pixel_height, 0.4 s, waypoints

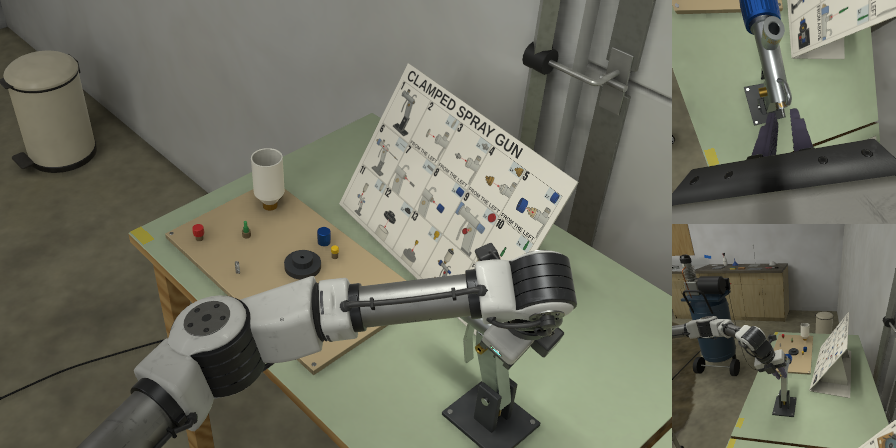R 233 849 748, 6 90 43, 71 -35 62, 19. Base. Camera 1030, 0 65 76, 100 1 0

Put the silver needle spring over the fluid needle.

R475319224498513497504 B500500500
